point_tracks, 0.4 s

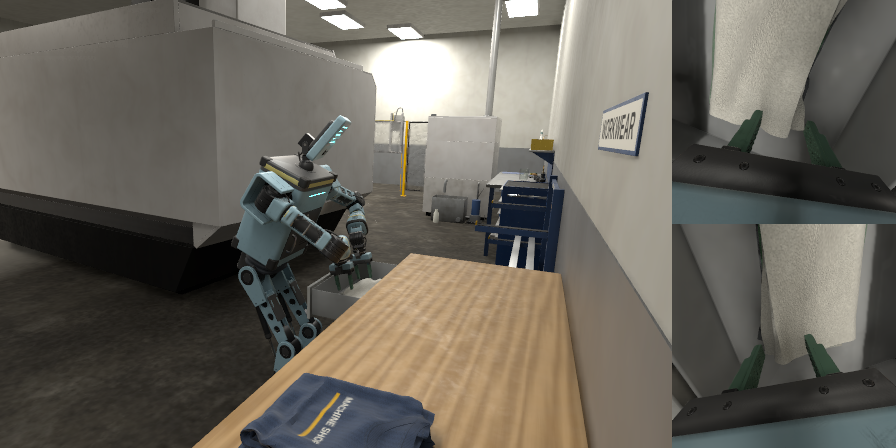R 45 310 2103, 18 98 11, 90 -12 -41, 56. L 153 278 2296, 20 97 11, -90 14 42, 59. Base. Camera 1449, 2 -98 -20
0: (339.8, 262.7, 2.090)
1: (337.2, 286.8, 2.119)
2: (351.4, 285.8, 2.088)
10: (359.1, 253.4, 2.282)
11: (356.8, 275.6, 2.312)
12: (370.4, 274.4, 2.279)
base: (0.000, 0.000, 0.000)

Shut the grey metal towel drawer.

0: (340.9, 257.7, 2.082)
1: (336.8, 281.8, 2.115)
2: (352.3, 281.3, 2.081)
10: (359.8, 248.5, 2.276)
11: (356.2, 270.7, 2.309)
12: (370.4, 270.0, 2.275)
